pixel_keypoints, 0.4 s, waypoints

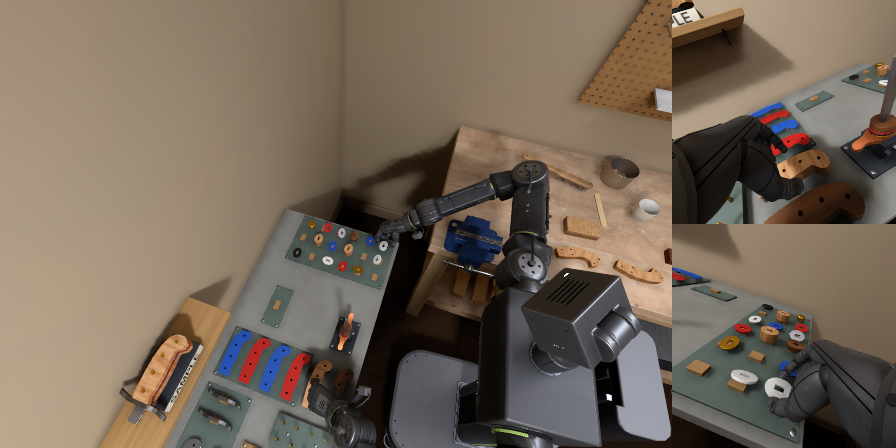R 163 72 1242, -20 78 59, -91 -37 19, 13, tips 12 20 104, 14 56 105, 5 36 57, -8 34 51, -17 33 46. L -26 424 957, 11 14 98, 93 34 -15, 24, tips 13 -14 104, 13 -64 106, 6 -36 62, -8 -34 55, -18 -33 50. Base. Camera 1122, -1 -51 -86

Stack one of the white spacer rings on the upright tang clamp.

R549502418542548424536545422t501514496i502486496m500501497r499500497l500500498 L482761500t500500500i500500500m500500500r500500499l500500500 B500500500
